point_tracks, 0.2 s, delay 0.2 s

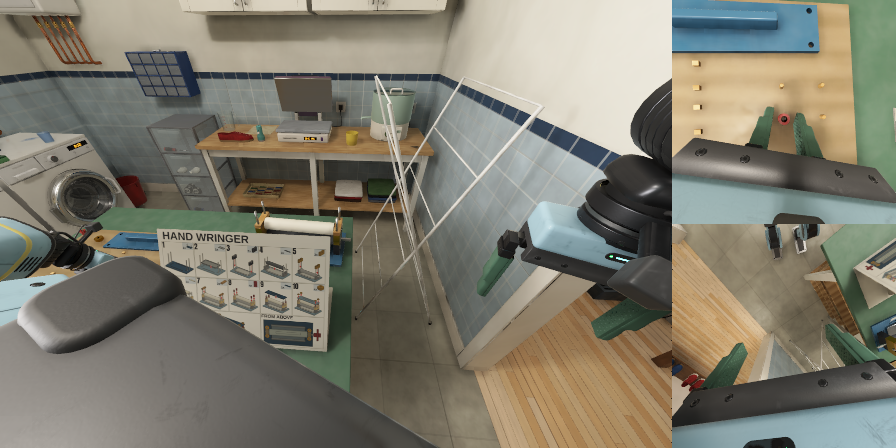R 247 97 270, 0 77 64, -89 -29 35, 110. L -656 136 710, 15 38 91, 95 22 -24, 29. Base. Head 27 40. Camera 1441, 0 -77 -64
0: (621.6, 228.5, 0.193)
1: (611.0, 327.6, 0.248)
2: (479.9, 282.4, 0.293)
10: (83.6, 256.7, 0.601)
11: (133.6, 267.8, 0.704)
12: (122.5, 263.7, 0.716)
base: (0.000, 0.000, 0.000)
head: (0.471, 0.697)

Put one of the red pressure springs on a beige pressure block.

0: (621.8, 228.8, 0.193)
1: (611.1, 327.9, 0.248)
2: (479.9, 282.6, 0.293)
10: (88.9, 262.5, 0.612)
11: (137.8, 271.8, 0.717)
12: (126.7, 267.9, 0.729)
